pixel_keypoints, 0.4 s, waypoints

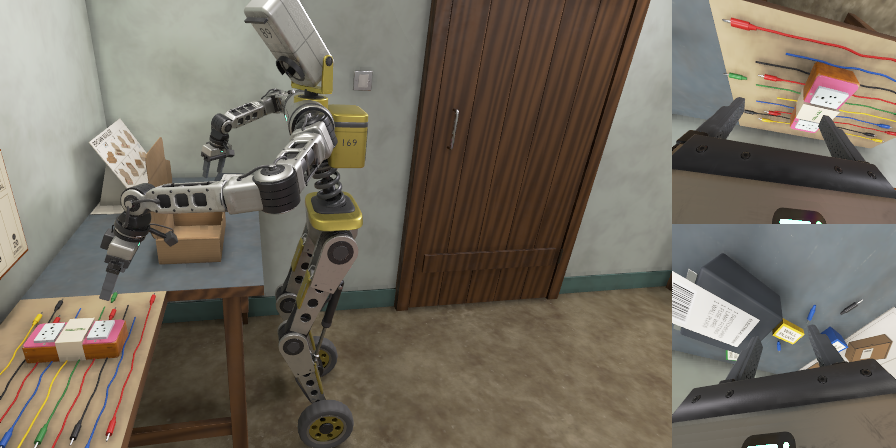R -485 -204 1698, -32 79 53, -52 32 -79, 64. L -496 125 964, -44 84 32, 16 42 -89, 104. Base. Camera 657, 5 -91 -41

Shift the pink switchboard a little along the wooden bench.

R384372560391409556373413567 L265543415238642412260590422 B500500500
